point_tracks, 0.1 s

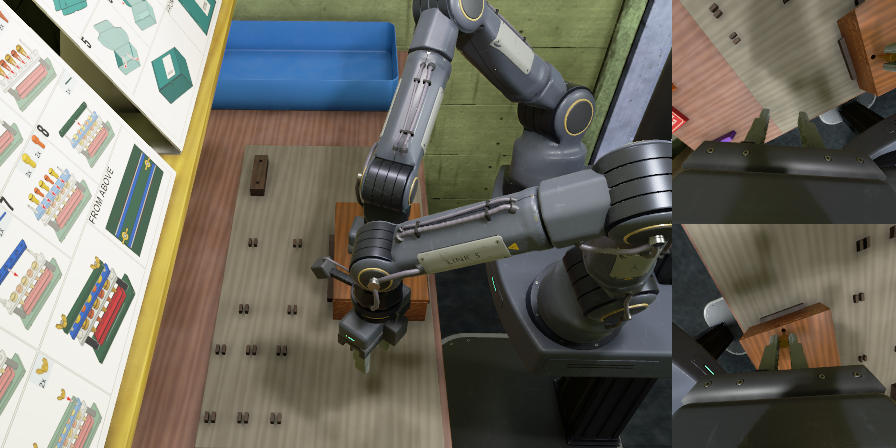R 79 94 1166, 0 68 73, -96 -20 19, 14. L 55 192 1010, 0 68 73, 62 -58 53, 41. Base. Camera 1050, 0 -68 -73
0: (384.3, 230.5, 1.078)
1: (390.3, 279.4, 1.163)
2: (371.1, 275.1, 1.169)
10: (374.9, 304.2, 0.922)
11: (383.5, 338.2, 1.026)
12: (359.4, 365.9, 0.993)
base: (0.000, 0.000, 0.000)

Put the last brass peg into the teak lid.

0: (384.3, 232.4, 1.081)
1: (386.2, 280.1, 1.167)
2: (375.0, 277.6, 1.171)
10: (374.9, 304.3, 0.922)
11: (383.6, 338.3, 1.026)
12: (359.4, 365.9, 0.993)
